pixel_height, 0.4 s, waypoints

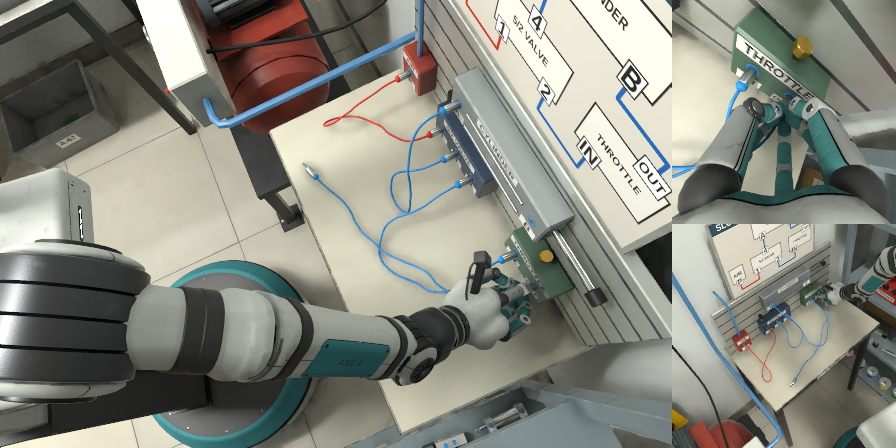R 166 786 103, 72 60 35, 25 25 -93, 5, tips 0 -10 146, 10 -3 146, 5 8 145, -7 10 146, -11 -5 146. Camera 884, -15 95 28, 99 16 0

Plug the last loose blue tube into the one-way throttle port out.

R515293097500500500523t500487500i512496501m508511501r491510500l487498500
